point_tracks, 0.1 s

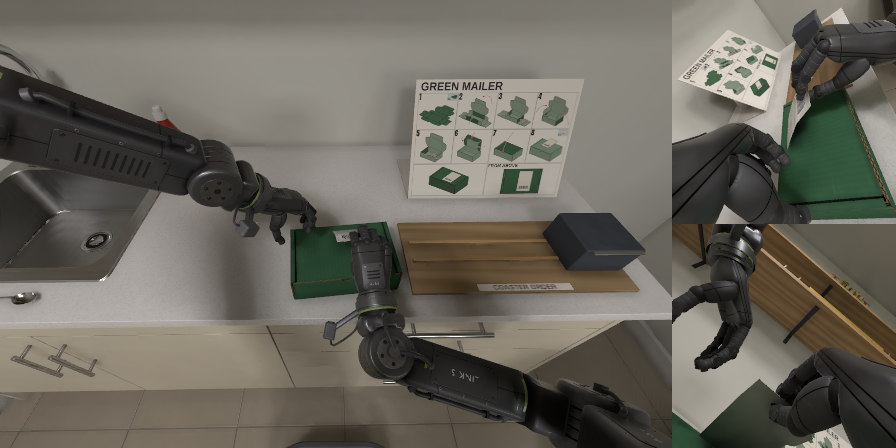R 37 27 521, -10 -43 90, -4 -90 -43, 0, tips 13 35 104, 17 44 105, 3 44 105, -10 42 102, -23 41 92. L -79 18 537, 0 67 74, -83 41 -37, 44, tips 12 -11 104, 18 -68 105, 3 -67 105, -10 -68 102, -23 -70 92. Base. Head 0 48. Camera 1447, 0 -67 -74
0: (368.3, 275.8, 0.413)
1: (354.7, 242.0, 0.525)
2: (354.6, 232.6, 0.517)
3: (0.013, 0.035, 0.104)
4: (0.017, 0.044, 0.105)
5: (0.003, 0.044, 0.105)
6: (-0.010, 0.042, 0.102)
7: (-0.023, 0.041, 0.092)
10: (285.8, 183.9, 0.449)
11: (279.0, 239.4, 0.525)
12: (308.3, 225.4, 0.549)
13: (0.012, -0.011, 0.104)
14: (0.018, -0.068, 0.105)
15: (0.003, -0.067, 0.105)
16: (-0.010, -0.068, 0.102)
17: (-0.023, -0.070, 0.092)
base: (0.000, 0.000, 0.000)
head: (0.000, 0.832)

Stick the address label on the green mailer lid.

0: (368.5, 279.8, 0.416)
1: (355.0, 244.6, 0.528)
2: (354.9, 235.4, 0.519)
3: (0.014, 0.040, 0.102)
4: (0.017, 0.041, 0.104)
5: (0.003, 0.043, 0.104)
6: (-0.010, 0.043, 0.102)
10: (285.9, 183.9, 0.448)
11: (279.0, 239.4, 0.525)
12: (308.3, 225.4, 0.549)
15: (0.003, -0.068, 0.105)
